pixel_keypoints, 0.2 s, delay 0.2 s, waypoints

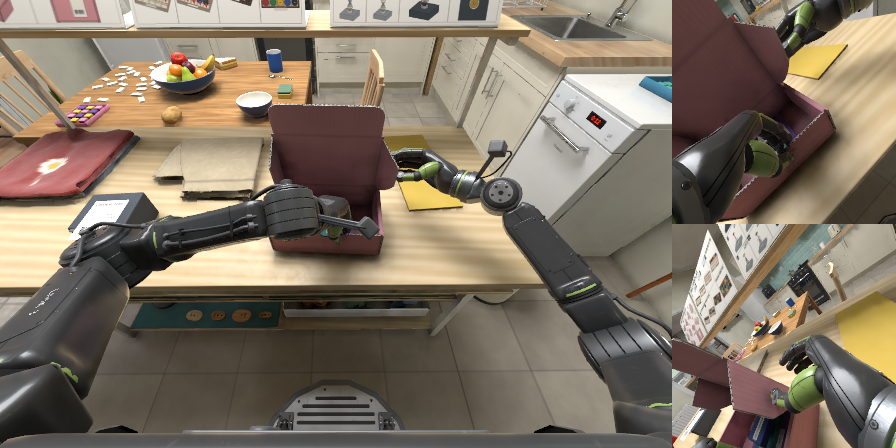R 127 -128 576, -98 7 16, 5 -77 63, 38, tips 15 22 124, 21 76 125, 4 75 125, -12 75 122, -27 78 109. L 5 27 549, 10 61 78, -30 77 -56, 0, tips 18 -41 124, 27 -55 125, 7 -50 124, -10 -42 56, -22 -41 51. Base. Head 0 50. Camera 1302, 0 -64 -77

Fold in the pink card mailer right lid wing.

R591404502537427495535400504t500492500i500500499m500499500r500500500l500500499 L496463509501526506503515506t501463479i493516492m498516490r500498499l500500500 B500500500
